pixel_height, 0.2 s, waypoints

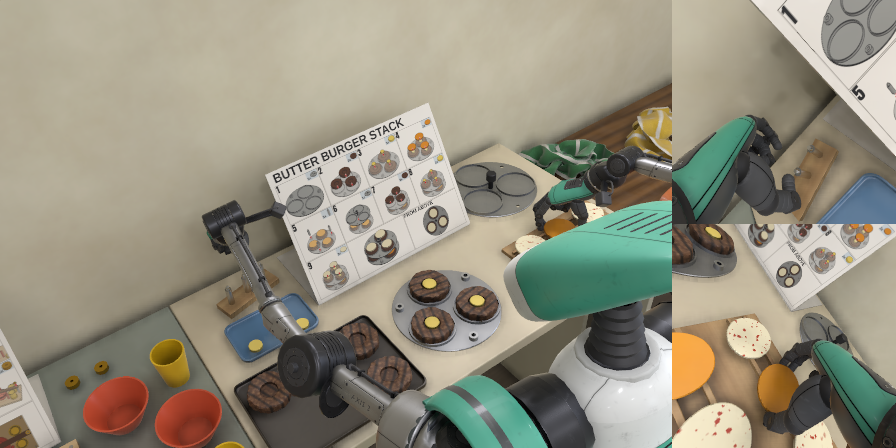R 395 1012 1127, 1 100 0, -88 1 47, 66, tips 15 7 125, 24 88 125, 6 88 125, -10 40 66, -21 39 59. L -299 933 1019, 0 100 -1, 29 -1 -96, 22, tips 17 -21 106, 16 -73 108, 6 -43 74, -10 -40 66, -21 -39 60. Base. Camera 1038, -7 64 76, 99 11 0

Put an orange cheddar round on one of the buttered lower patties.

R560226029500500500485t500505500i500500500m500498500r500500498l501500498 L242259106500500500501t500500500i500500500m500500500r500500500l500500500 B500500500
